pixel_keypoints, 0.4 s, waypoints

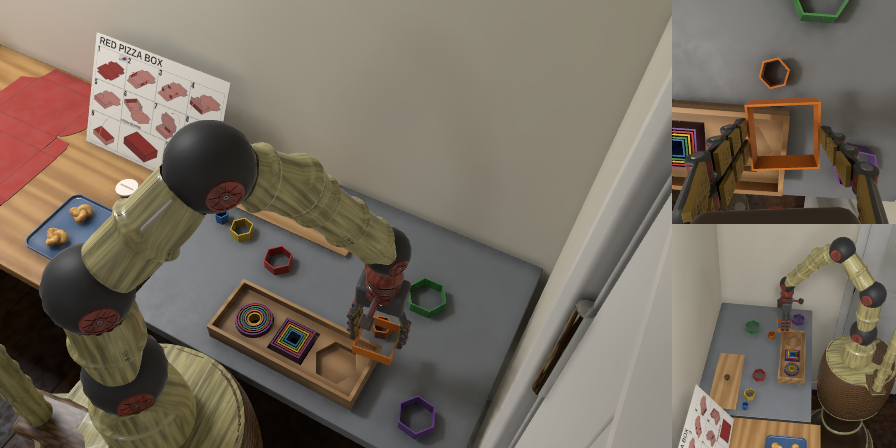R 85 221 1295, 0 63 77, 93 29 -23, 79. Base. Camera 1253, 0 -63 -78

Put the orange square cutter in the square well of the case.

R459599517443632518481661515 B500500500
